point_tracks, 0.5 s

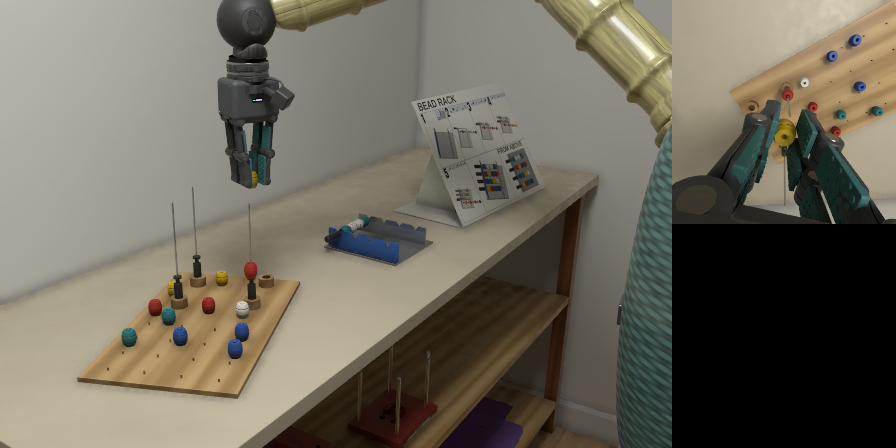R -134 -82 1153, -1 94 33, -82 18 -55, 19. Base. Camera 541, 1 -94 -33
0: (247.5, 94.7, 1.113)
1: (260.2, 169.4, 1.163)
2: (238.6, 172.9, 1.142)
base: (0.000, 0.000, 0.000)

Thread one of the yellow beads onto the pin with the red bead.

0: (246.4, 133.2, 1.127)
1: (253.9, 206.3, 1.172)
2: (242.8, 208.5, 1.161)
